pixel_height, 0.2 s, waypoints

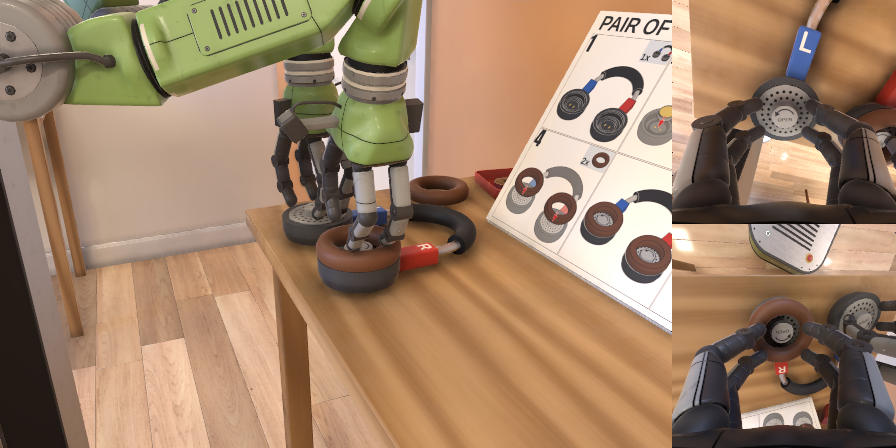R 19 246 611, -9 97 23, -35 -24 90, 39, tips 18 -27 146, 18 28 147, -18 28 147, -18 -29 146. L -34 267 744, 1 100 1, 59 0 -81, 46, tips 18 30 147, 18 -32 147, -18 -31 146, -18 30 146. Base. Camera 317, -1 38 93, 100 3 0

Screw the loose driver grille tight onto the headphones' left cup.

R358227064501500501508t501492502i500501500m500501500r500499501 L315194056500468500488t500495500i500506500m500504500r500496500 B500500500
